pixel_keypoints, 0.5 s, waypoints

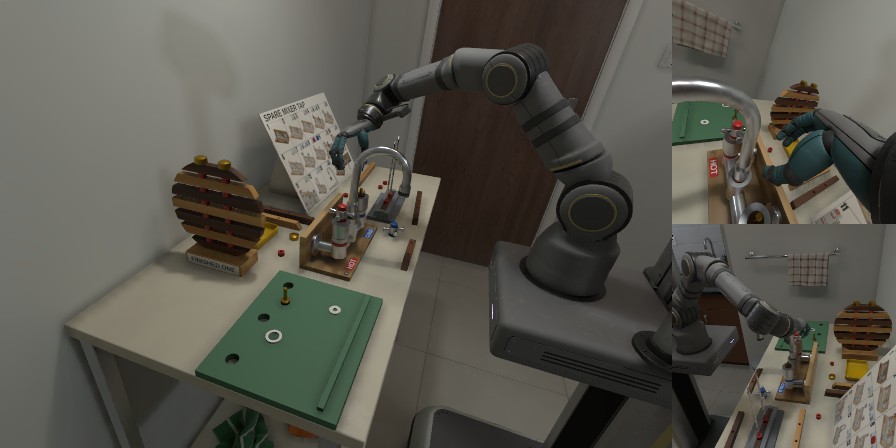R 34 -135 842, -4 100 6, -90 -1 -43, 39, tips 12 13 104, 20 65 106, 6 65 105. Base. Camera 493, 6 -87 -49

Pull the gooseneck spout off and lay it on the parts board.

R521317383526397460510408429t500500500i500500500m500500500 B500500500
